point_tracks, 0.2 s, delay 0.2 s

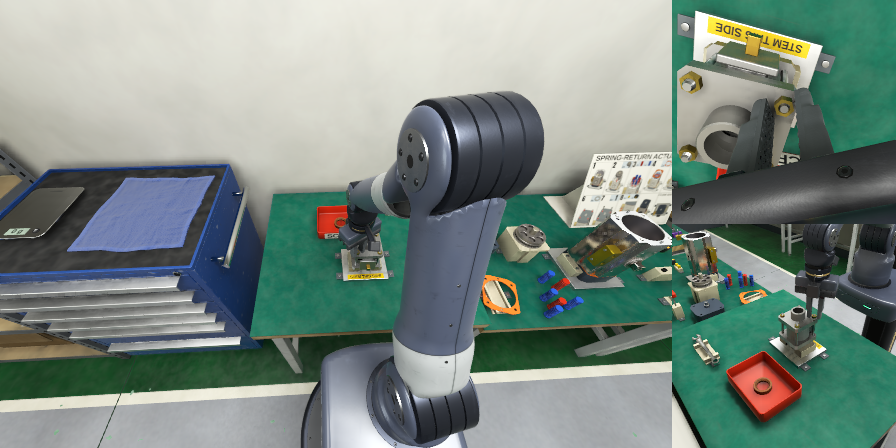R 64 79 732, 0 64 77, -82 43 -36, 20. Base. Head -3 50. Camera 753, 0 -64 -77
0: (359.7, 223.8, 0.640)
1: (361.8, 246.6, 0.739)
2: (351.3, 252.9, 0.724)
base: (0.000, 0.000, 0.000)
head: (-0.052, 0.872)

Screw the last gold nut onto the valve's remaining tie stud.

0: (359.8, 223.8, 0.640)
1: (356.9, 244.2, 0.745)
2: (356.5, 255.3, 0.720)
head: (-0.050, 0.870)
